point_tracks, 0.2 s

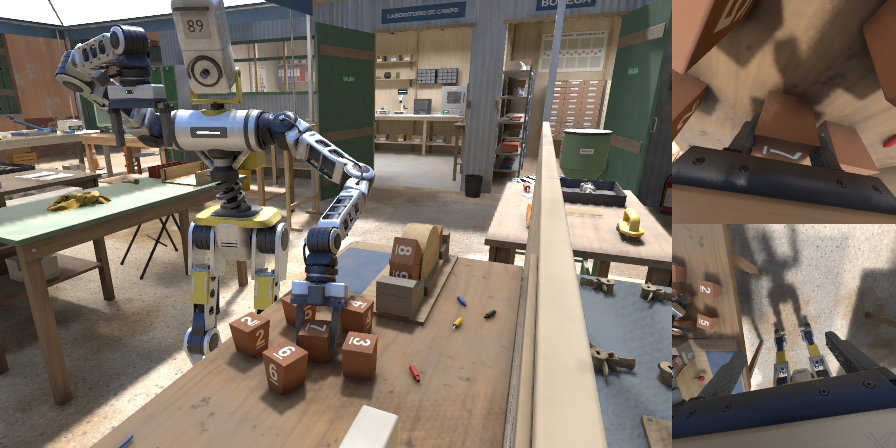R -434 -187 952, 1 96 30, -98 -5 20, 110. L -40 240 854, -7 98 -18, 98 4 -17, 58. Base. Camera 507, -1 -96 -30
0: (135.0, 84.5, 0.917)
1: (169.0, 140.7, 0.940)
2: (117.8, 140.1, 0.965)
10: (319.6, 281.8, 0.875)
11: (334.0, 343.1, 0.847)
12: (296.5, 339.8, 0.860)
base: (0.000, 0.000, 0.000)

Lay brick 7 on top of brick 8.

0: (135.0, 84.5, 0.917)
1: (169.0, 140.7, 0.939)
2: (117.8, 140.1, 0.965)
10: (320.0, 280.3, 0.874)
11: (332.0, 341.3, 0.847)
12: (299.4, 338.5, 0.858)
